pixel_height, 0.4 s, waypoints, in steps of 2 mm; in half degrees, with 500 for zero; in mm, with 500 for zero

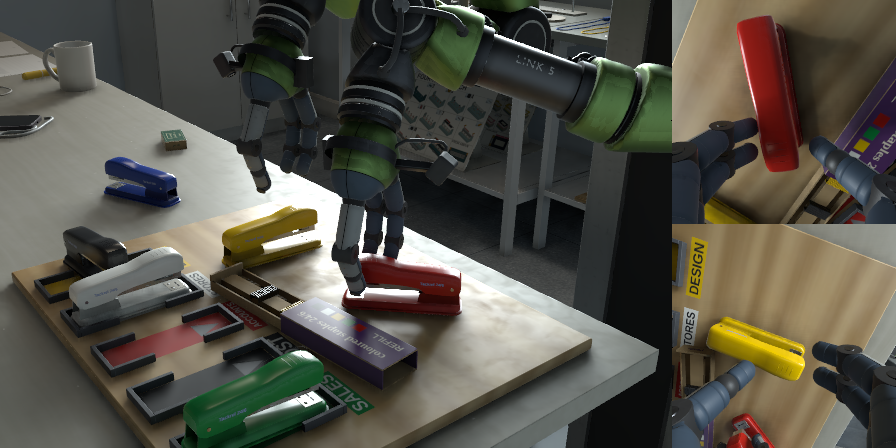R -67 304 851, 1 100 0, 50 -1 87, 47, tips 0 -33 145, 12 31 147, -12 31 146. L 30 353 702, 3 100 6, -41 7 -91, 41, tips 0 30 145, 12 -29 147, -12 -29 147. Camera 1160, 0 40 92, 100 1 0

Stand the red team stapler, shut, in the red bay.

R279168428t500500500i500500500m500500500 L374260405498467500501t500500500i500500500m500500500
